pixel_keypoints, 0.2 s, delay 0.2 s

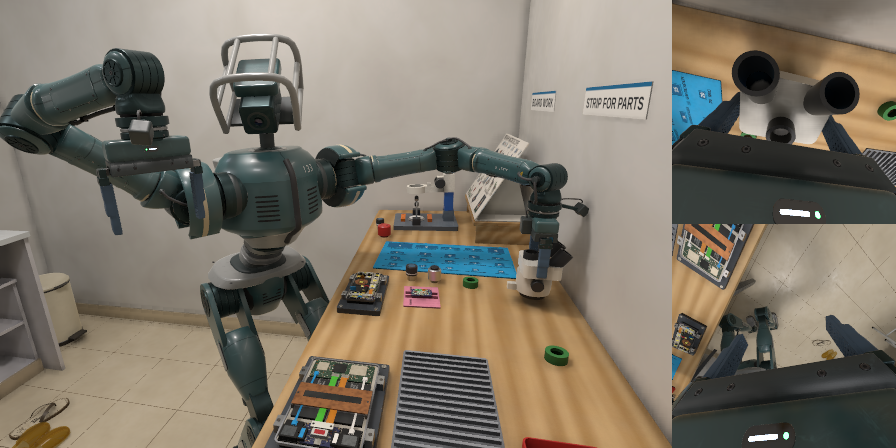R -271 -9 601, 4 96 29, -81 20 -55, 110. L 485 95 936, 4 95 30, -29 30 -91, 102. Base. Camera 484, -5 -96 -29

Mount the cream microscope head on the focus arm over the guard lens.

R310372500365478500277502500 L695426477694512481685491474 B500500500
